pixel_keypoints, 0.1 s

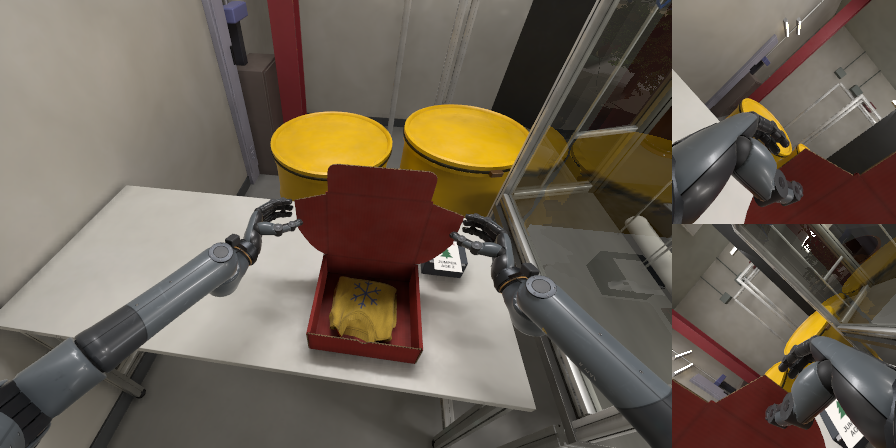R 302 11 700, -73 -46 51, 69 -52 51, 51, tips 17 13 124, 27 81 125, 6 81 125, -16 82 121. L -111 -25 741, 90 -28 33, 44 64 -63, 53, tips 17 -12 124, 27 -82 125, 6 -82 125, -16 -82 121. Base. Head 7 46. Camera 768, 0 -70 -72

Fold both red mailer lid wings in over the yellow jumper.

R677542505617517502633490505t500499500i500499500m500501500r500500500 L409503502461495506452469498t500498500i500500500m500501500r500500500 B500500500
